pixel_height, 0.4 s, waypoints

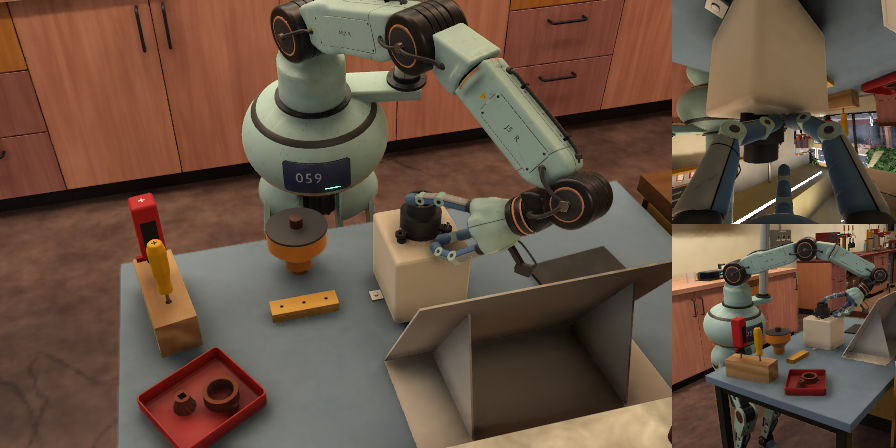R 146 727 896, -69 60 41, -70 -40 -59, 53, tips 0 -11 146, 9 4 147, -71 41 147. Base. Camera 886, -2 61 79, 100 3 0

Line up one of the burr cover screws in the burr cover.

R438235166500500500497t500504500i497501499m500500500 B500500500
